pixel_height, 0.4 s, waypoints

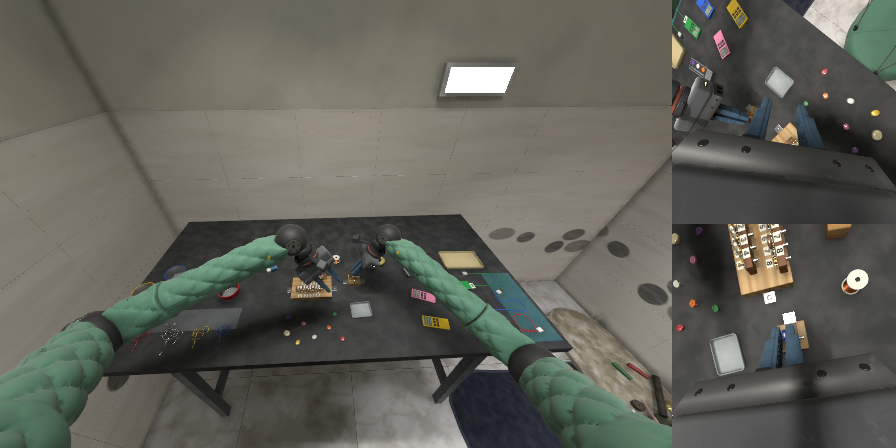R 74 695 588, -52 85 -3, -5 0 100, 7. L -12 590 449, 53 84 -6, -75 44 -50, 34. Camera 771, 0 61 79, 100 0 0

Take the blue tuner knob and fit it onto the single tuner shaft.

R353272065500500500499 L331283181
